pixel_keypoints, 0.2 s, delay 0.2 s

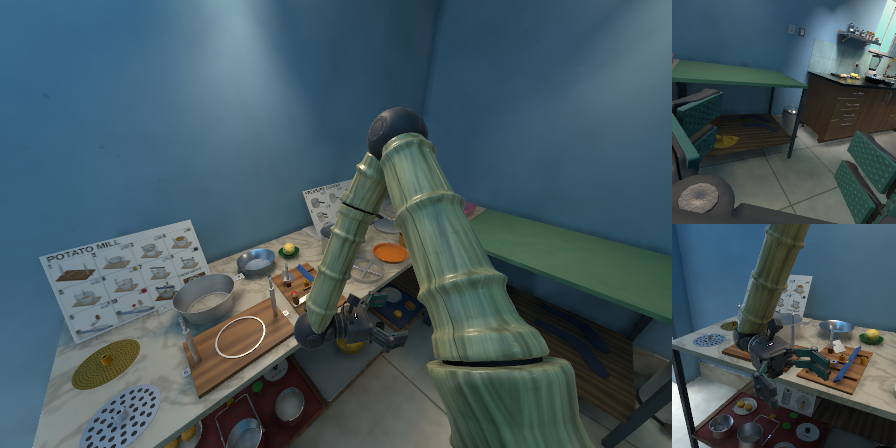R 162 255 615, 97 -4 24, 22 53 -82, 112. Camera 673, 0 -90 -45

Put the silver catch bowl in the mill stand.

R508629507543599481553647565
